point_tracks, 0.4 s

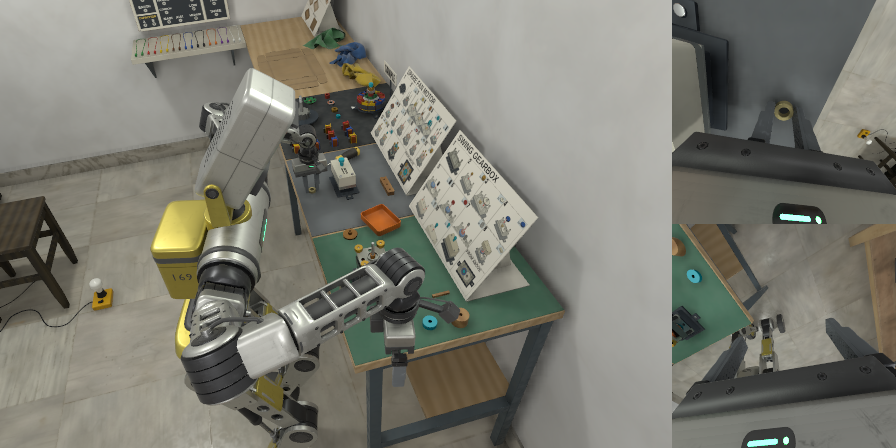R 107 229 877, 5 74 67, 0 67 -74, 110. L -84 -126 1696, 5 74 67, -96 22 -18, 26. Base. Camera 1055, -5 -74 -67
0: (396.4, 308.1, 0.797)
1: (390.9, 320.0, 0.926)
2: (397.6, 382.2, 0.829)
10: (308.0, 158.3, 1.616)
11: (304.5, 188.3, 1.692)
12: (317.2, 185.5, 1.700)
base: (0.000, 0.000, 0.000)

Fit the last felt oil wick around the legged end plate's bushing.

10: (308.0, 158.3, 1.616)
11: (305.2, 188.1, 1.693)
12: (316.6, 185.6, 1.700)
